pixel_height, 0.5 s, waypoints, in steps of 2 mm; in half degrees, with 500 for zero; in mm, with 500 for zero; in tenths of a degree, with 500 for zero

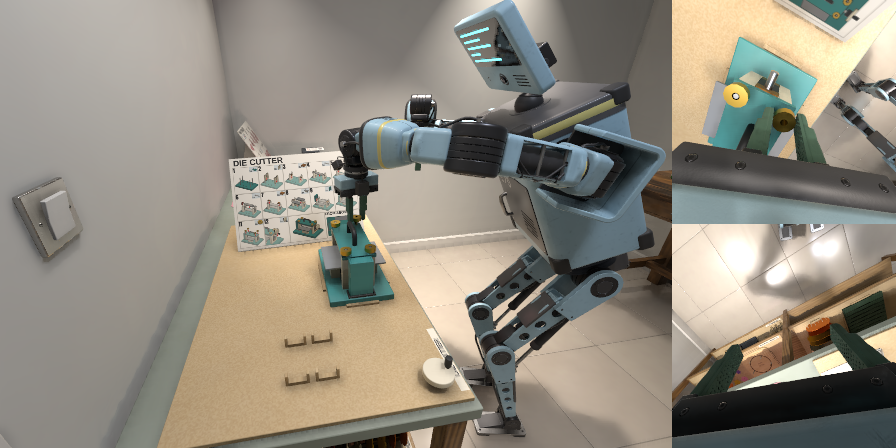R 294 318 1172, 0 100 0, -12 0 -99, 110. L 47 369 811, 0 100 0, 92 0 39, 27. Base. Camera 1359, -1 43 90, 100 3 0

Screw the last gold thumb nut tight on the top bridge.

L355216494500500500487 B500500500
